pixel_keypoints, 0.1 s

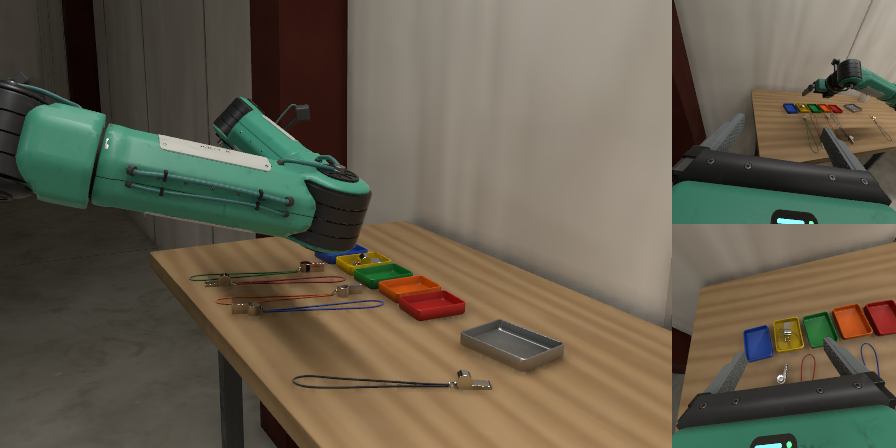R -28 -44 1367, 65 61 45, 41 22 -89, 110. L -473 -166 1441, 98 13 17, 14 24 -96, 110. Camera 436, 0 -97 -25

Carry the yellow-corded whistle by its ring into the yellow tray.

R429396493466443494492462494 L193357500
